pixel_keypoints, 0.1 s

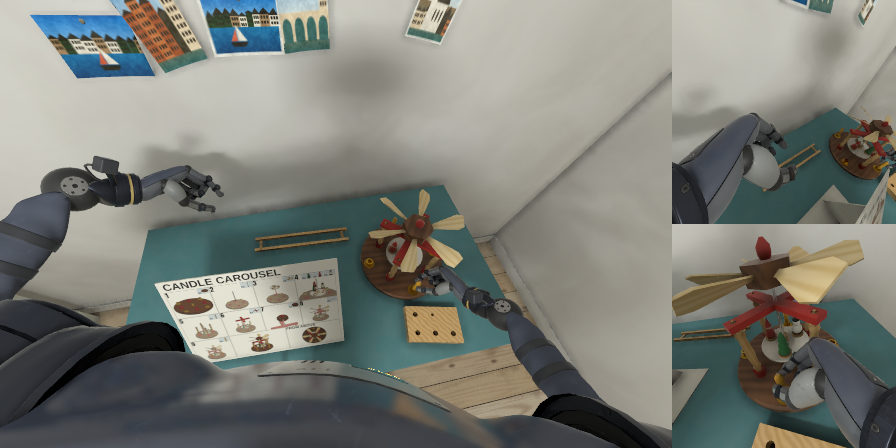R 253 180 751, -72 32 62, 8 -84 53, 4, tips 15 33 124, 16 59 126, 6 44 68, -10 41 61, -22 40 56. L -280 -55 571, 69 48 54, -16 83 -53, 15, tips 15 -26 124, 15 -68 125, 6 -43 74, -10 -40 66, -21 -39 60. Base. Camera 817, 0 -53 -85

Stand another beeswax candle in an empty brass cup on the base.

R623576500583595497582580503t500498500i500502500m500500500r500500500l500500500 L322416499374470503380456496t500500500i500501500m500500500r500500500l500500500 B500500500
